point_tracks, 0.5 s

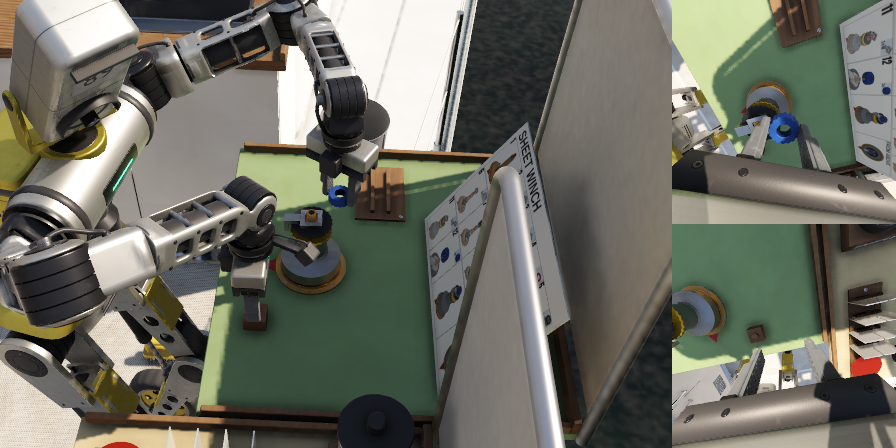R -123 112 1244, -3 67 75, -4 74 -67, 56. L 7 -53 1387, -3 67 74, 84 42 -34, 39. Base. Camera 1184, 3 -67 -74
0: (250.6, 245.4, 1.155)
1: (257.2, 276.3, 1.270)
2: (251.9, 316.3, 1.219)
10: (341.5, 139.6, 1.298)
11: (353.8, 198.7, 1.377)
12: (324.6, 184.8, 1.397)
base: (0.000, 0.000, 0.000)

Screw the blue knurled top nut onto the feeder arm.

0: (246.4, 253.8, 1.147)
1: (253.2, 284.5, 1.261)
2: (247.6, 325.0, 1.210)
10: (303.6, 158.8, 1.289)
11: (315.8, 216.3, 1.369)
12: (290.9, 203.9, 1.386)
